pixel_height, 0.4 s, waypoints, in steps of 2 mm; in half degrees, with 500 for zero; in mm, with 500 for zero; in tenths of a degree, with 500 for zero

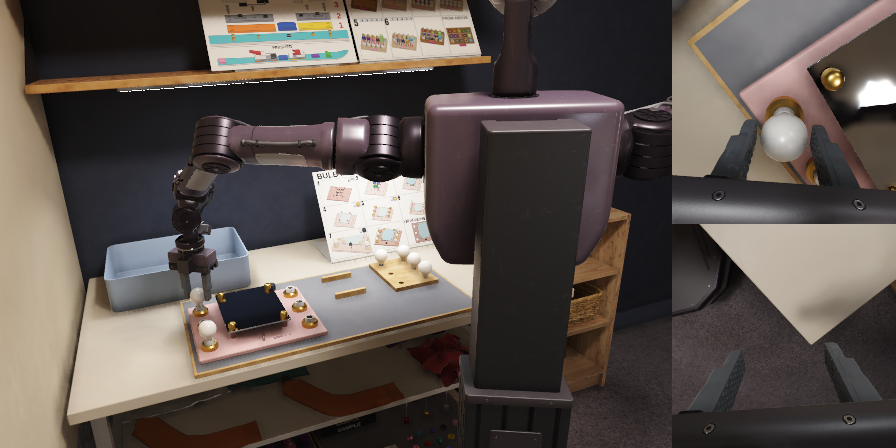R 566 537 1265, 0 100 0, 28 0 96, 69. L -375 600 1183, 0 100 0, 96 0 -29, 46. Base. Camera 1459, -1 34 94, 100 4 0

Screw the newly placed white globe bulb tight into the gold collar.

R560244461 L197293430500390500500 B500500500
